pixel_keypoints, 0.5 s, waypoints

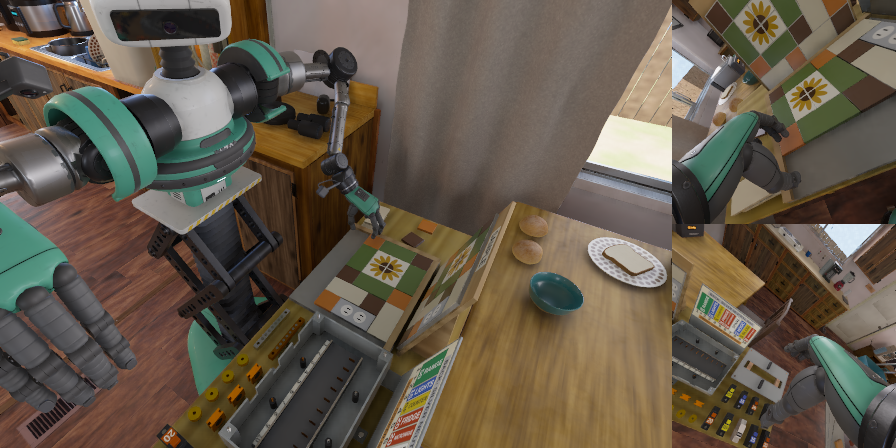R -223 89 295, -2 76 65, 85 36 -39, 96, tips 15 -12 123, 21 106 124, 4 106 125, -13 107 122, -28 104 102. L 86 18 1056, 4 76 64, -87 -29 39, 57, tips 15 -11 124, 24 -82 126, 6 -83 125, -10 -40 66, -21 -39 60. Base. Camera 1556, 2 -75 -66

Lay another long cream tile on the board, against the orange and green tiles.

R152495499 L543432584529471579552483582t500500500i500500500m500500500l500500500 B500500500
